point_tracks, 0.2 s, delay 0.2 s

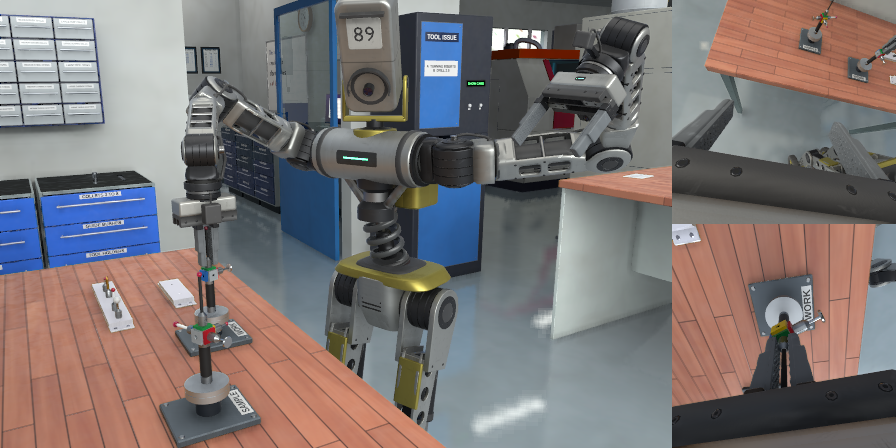R -247 67 1110, 1 97 23, 83 -14 54, 12. L 331 -129 900, -61 79 -9, -46 -26 85, 110. Base. Camera 486, -1 -97 -23
0: (202.8, 196.5, 1.083)
1: (199.1, 259.1, 1.102)
2: (214.7, 256.3, 1.119)
10: (590.7, 81.6, 0.910)
11: (516.6, 135.0, 0.955)
12: (581.0, 146.7, 0.845)
base: (0.000, 0.000, 0.000)

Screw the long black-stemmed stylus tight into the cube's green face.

0: (202.9, 195.9, 1.082)
1: (194.7, 258.7, 1.101)
2: (219.1, 255.6, 1.119)
10: (590.8, 81.6, 0.910)
11: (516.7, 135.0, 0.955)
12: (581.1, 146.7, 0.845)
